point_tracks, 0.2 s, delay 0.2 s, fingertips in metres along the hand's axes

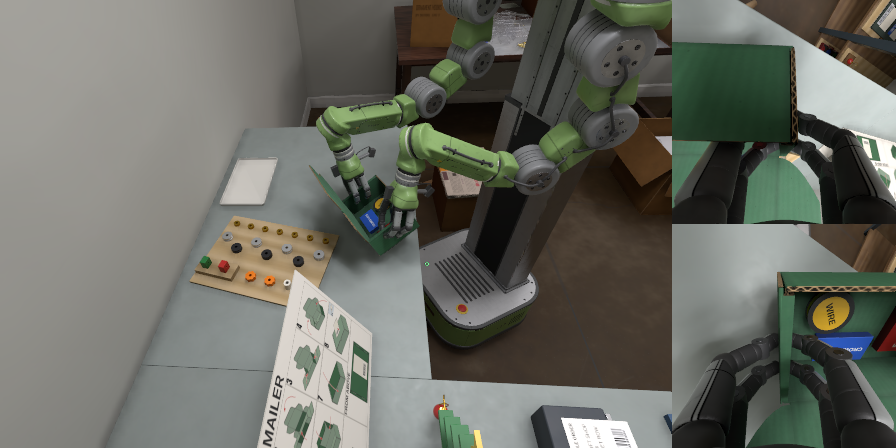R 76 -86 1143, 33 74 58, 32 49 -81, 3, tips 19 -10 146, 18 9 146, -18 8 146, -18 -11 146. L 147 21 978, -17 84 51, 32 54 -78, 3, tips 19 10 146, 18 -9 146, -18 -9 146, -18 10 146. Base. Camera 852, -8 -68 -73
0: (347.3, 163.4, 1.073)
1: (357.9, 193.9, 1.152)
2: (360.7, 197.0, 1.133)
3 thumb: (0.019, -0.010, 0.146)
4 index: (0.018, 0.009, 0.146)
5 middle: (-0.018, 0.008, 0.146)
6 ring: (-0.018, -0.011, 0.146)
10: (401.9, 191.1, 0.917)
11: (391.8, 233.1, 0.969)
12: (388.0, 228.3, 0.987)
13 thumb: (0.019, 0.010, 0.146)
14 index: (0.018, -0.009, 0.146)
15 middle: (-0.018, -0.009, 0.146)
16 ring: (-0.018, 0.010, 0.146)
base: (0.000, 0.000, 0.000)

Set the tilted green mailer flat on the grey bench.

0: (348.0, 162.1, 1.078)
1: (358.7, 193.9, 1.151)
2: (361.0, 196.4, 1.135)
3 thumb: (0.019, 0.010, 0.134)
4 index: (0.018, -0.022, 0.128)
5 middle: (-0.018, -0.024, 0.126)
6 ring: (-0.018, 0.020, 0.127)
10: (401.7, 186.5, 0.917)
11: (391.4, 229.2, 0.966)
12: (388.2, 225.4, 0.982)
13 thumb: (0.019, -0.010, 0.134)
14 index: (0.018, 0.021, 0.127)
15 middle: (-0.018, 0.021, 0.128)
16 ring: (-0.018, -0.021, 0.128)
